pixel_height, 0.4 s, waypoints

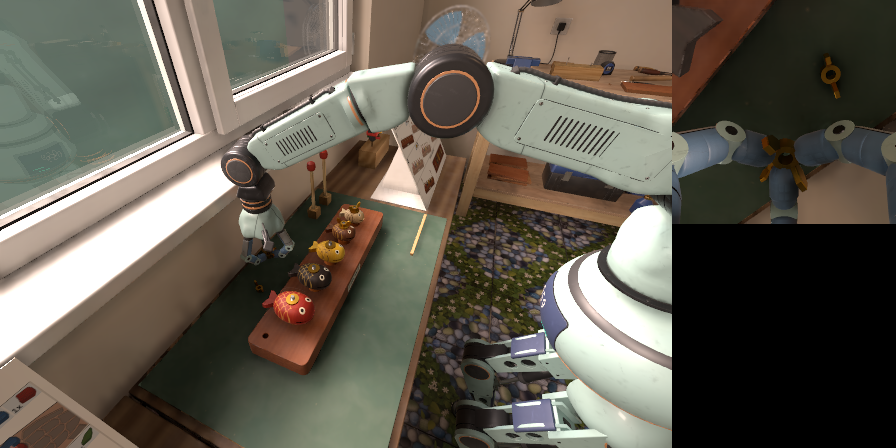R -162 508 514, 0 100 4, -99 -1 17, 11, tips 0 -14 132, 13 8 132, -9 6 131. Base. Camera 592, -1 63 78, 100 1 0

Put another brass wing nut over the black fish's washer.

R283245141495415496489t500505497i492495495m506497497
